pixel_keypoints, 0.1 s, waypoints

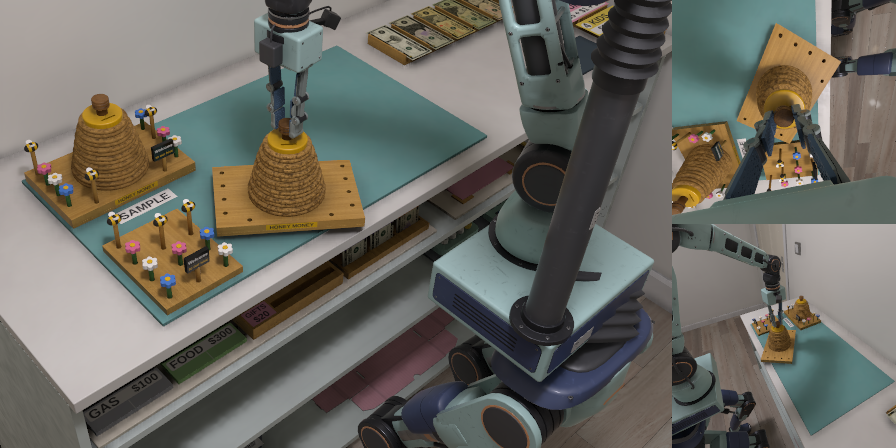R -83 -176 1420, -5 74 67, 77 45 -44, 28. Base. Camera 1021, 5 -74 -67

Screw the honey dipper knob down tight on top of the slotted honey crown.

R451248499442335497460347502 B500500500
